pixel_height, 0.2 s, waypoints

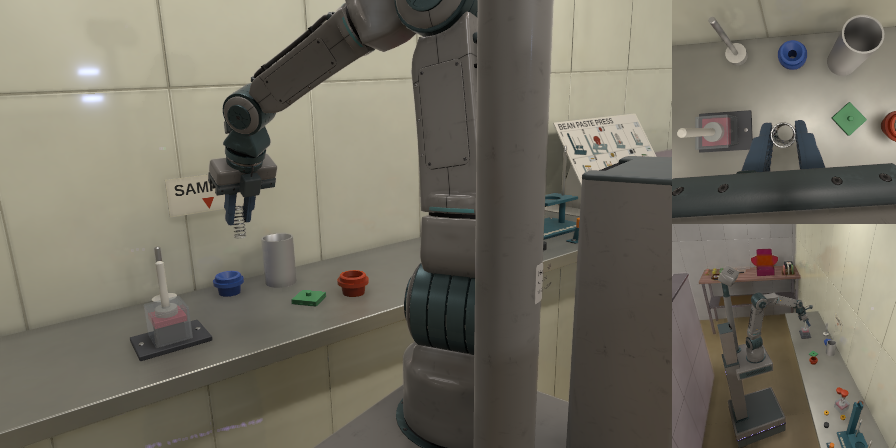R -197 206 942, -25 88 40, 85 0 53, 23. Base. Camera 423, -1 24 97, 100 6 0

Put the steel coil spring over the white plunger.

R211216223500496500497 B500500500
